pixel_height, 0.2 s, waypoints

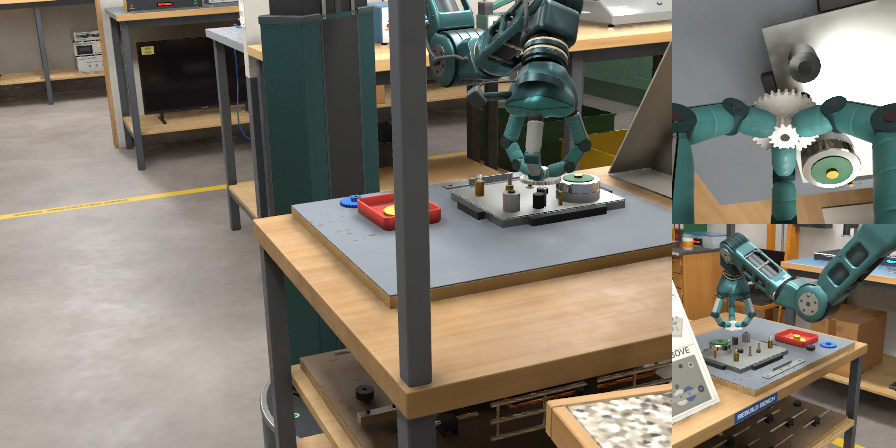R 267 332 1173, 0 100 -2, 40 1 92, 15, tips 0 -15 136, 14 8 136, -13 8 136. Base. Camera 411, -2 31 95, 100 5 0

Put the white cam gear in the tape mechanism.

R536168080502513501486t500510493i484490487m514492488 B500500500
